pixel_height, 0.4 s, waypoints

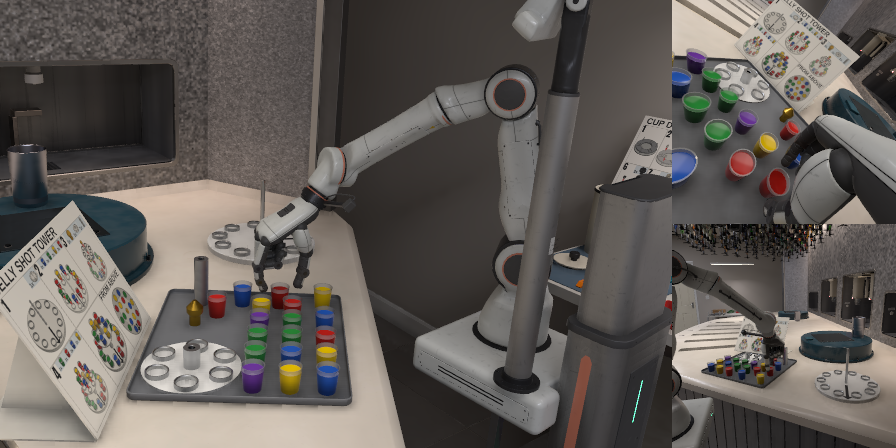R -85 655 1462, 1 100 0, -93 1 -37, 37, tips 22 26 177, 21 106 178, 9 62 106, -14 57 94, -31 55 85. Camera 719, 2 33 94, 100 -6 0

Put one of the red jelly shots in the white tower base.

R280286053500500500489t500508500i500492500m500501500r500500500l501500500
